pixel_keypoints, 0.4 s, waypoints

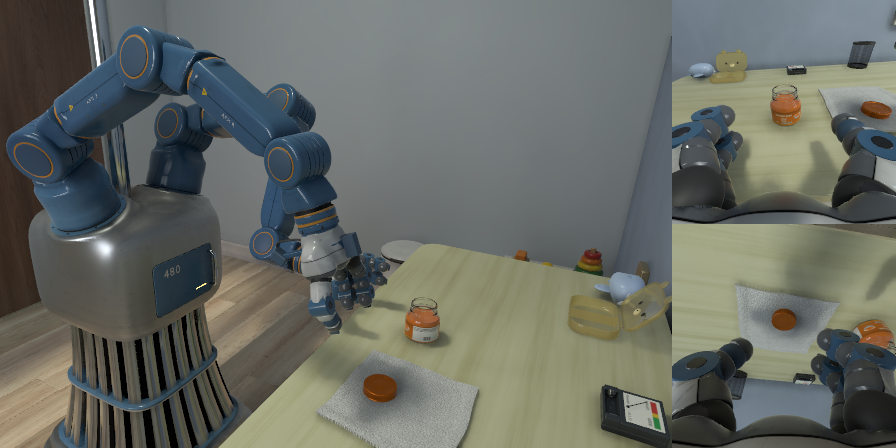R 11 117 664, 29 95 13, 41 -25 88, 58, tips 0 -41 116, 15 40 117, -16 39 117. L 55 109 860, 86 29 -42, -49 27 -83, 89, tips 0 57 116, 15 -55 118, -16 -55 117. Camera 453, 3 -95 -32

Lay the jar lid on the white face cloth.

R482503500496639497518604503t500499500i500499500m500500500 L473554499513602497539567503t500501500i500500500m500500500
